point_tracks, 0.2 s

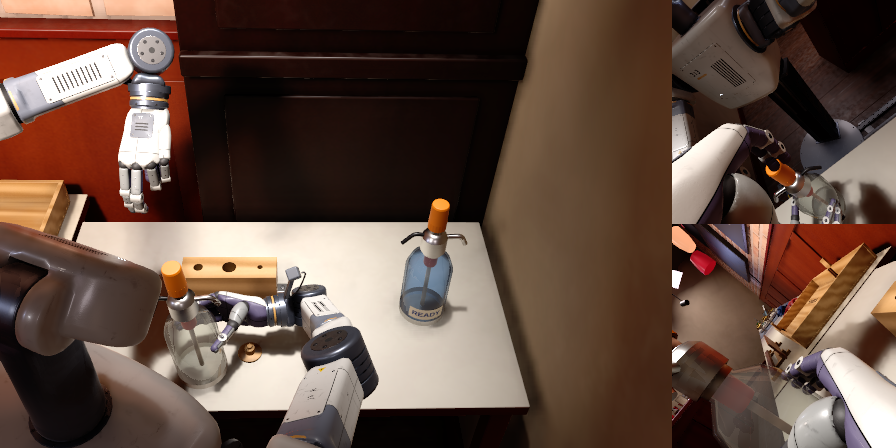R -256 198 1249, -65 51 -56, -76 -47 45, 88, tips 18 -6 125, 21 98 126, 4 96 126, -12 96 123, -28 104 102. L -317 -56 1114, -4 73 69, 4 -68 73, 62, tips 15 -8 124, 24 -85 125, 6 -86 125, -10 -40 66, -22 -39 59. Base. Camera 1884, 4 -73 -69
0: (244.0, 293.4, 1.316)
1: (216.4, 346.2, 1.224)
2: (177.6, 314.3, 1.273)
3: (0.018, -0.006, 0.125)
4: (0.021, 0.098, 0.126)
5: (0.004, 0.096, 0.126)
6: (-0.012, 0.096, 0.123)
7: (-0.028, 0.104, 0.102)
10: (130.5, 129.5, 1.032)
11: (148.9, 173.5, 1.144)
12: (136.5, 205.7, 1.084)
13: (0.015, -0.008, 0.124)
14: (0.024, -0.085, 0.125)
15: (0.006, -0.086, 0.125)
16: (-0.010, -0.040, 0.066)
17: (-0.022, -0.039, 0.059)
base: (0.000, 0.000, 0.000)

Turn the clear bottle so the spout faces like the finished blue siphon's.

0: (243.8, 294.9, 1.317)
1: (213.4, 345.1, 1.227)
2: (180.0, 317.8, 1.270)
3: (0.016, 0.020, 0.128)
4: (0.020, 0.091, 0.127)
5: (0.004, 0.080, 0.125)
6: (-0.013, 0.091, 0.124)
7: (-0.029, 0.105, 0.102)
10: (130.3, 129.4, 1.032)
11: (148.8, 173.4, 1.144)
12: (136.3, 205.7, 1.084)
15: (0.006, -0.085, 0.125)
17: (-0.021, -0.039, 0.058)
